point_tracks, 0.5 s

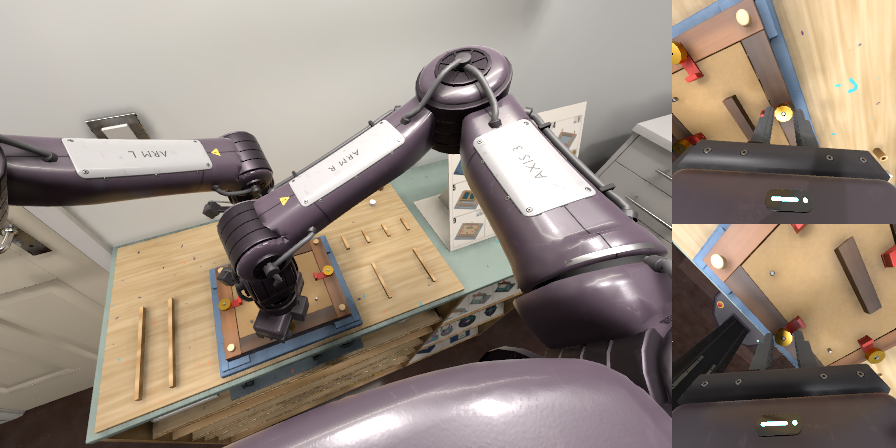R -93 195 552, 0 62 78, 22 -76 60, 28. L -156 62 656, 0 62 78, 10 -78 62, 27. Base. Camera 633, 0 -62 -78
0: (277.5, 296.7, 0.458)
1: (283.4, 334.3, 0.538)
2: (291.4, 310.4, 0.567)
10: (257.3, 216.7, 0.563)
11: (270.9, 241.3, 0.671)
12: (265.9, 258.3, 0.642)
base: (0.000, 0.000, 0.000)

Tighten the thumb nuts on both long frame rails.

0: (276.7, 296.5, 0.456)
1: (295.7, 329.7, 0.540)
2: (278.2, 314.4, 0.559)
10: (256.7, 216.3, 0.561)
11: (259.9, 245.0, 0.663)
12: (275.7, 253.9, 0.647)
